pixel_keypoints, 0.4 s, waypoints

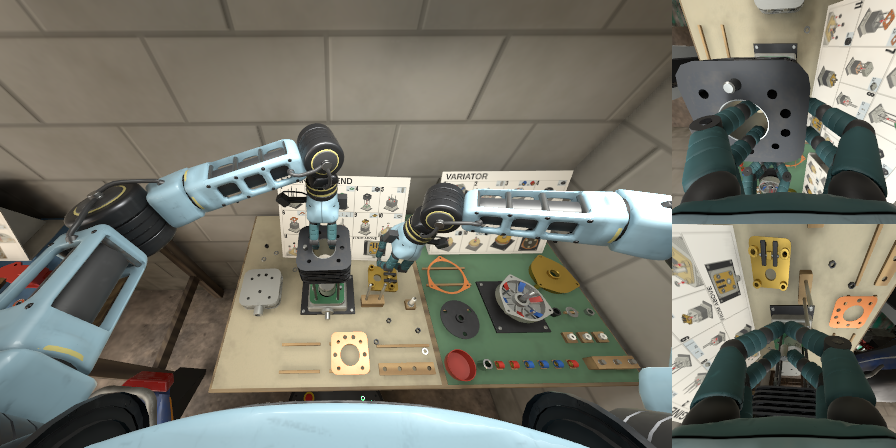R 130 90 570, -26 54 80, -1 83 -56, 0, tips 19 -6 130, 19 7 130, -19 11 131, -19 -11 132. L -27 24 534, 0 65 76, 0 -76 65, 43, tips 19 28 130, 19 -31 131, -19 -30 131, -19 29 130. Base. Head 0 52. Camera 1526, 0 -62 -79

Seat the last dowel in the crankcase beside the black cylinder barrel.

R573519502549545506550560499t500502499i500496498m500493497r500508497 L486455493488501485487525501t500469487i500547475m500546476r500455476 B500500500 E501499
